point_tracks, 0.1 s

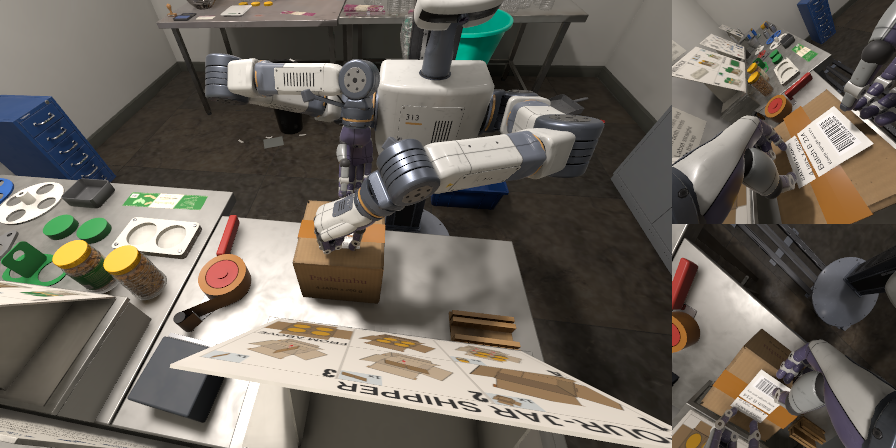R 18 -73 654, -10 98 -16, 6 17 98, 14, tips 15 33 124, 21 62 125, 4 61 125, -13 62 121, -27 64 110. L 6 37 585, 5 64 77, 99 6 -11, 21, tips 12 -21 124, 15 -72 125, 7 -43 74, -10 -40 66, -21 -39 59. Base. Camera 635, -5 -64 -76
0: (348.4, 138.3, 0.674)
1: (342.9, 187.3, 0.638)
2: (343.4, 191.6, 0.671)
3: (0.015, 0.033, 0.124)
4: (0.021, 0.062, 0.125)
5: (0.004, 0.061, 0.125)
6: (-0.013, 0.062, 0.121)
7: (-0.027, 0.064, 0.110)
10: (335.3, 198.7, 0.493)
11: (348.6, 242.6, 0.583)
12: (327.7, 241.1, 0.587)
13: (0.012, -0.021, 0.124)
14: (0.015, -0.072, 0.125)
15: (0.007, -0.043, 0.074)
16: (-0.010, -0.040, 0.066)
17: (-0.021, -0.039, 0.059)
base: (0.000, 0.000, 0.000)

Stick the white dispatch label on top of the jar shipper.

0: (348.1, 138.9, 0.674)
1: (342.6, 188.0, 0.637)
2: (343.2, 192.3, 0.671)
4: (0.021, 0.061, 0.125)
7: (-0.027, 0.064, 0.109)
10: (335.4, 202.7, 0.497)
11: (349.3, 245.7, 0.586)
12: (327.7, 244.3, 0.591)
13: (0.013, -0.020, 0.124)
14: (0.014, -0.074, 0.125)
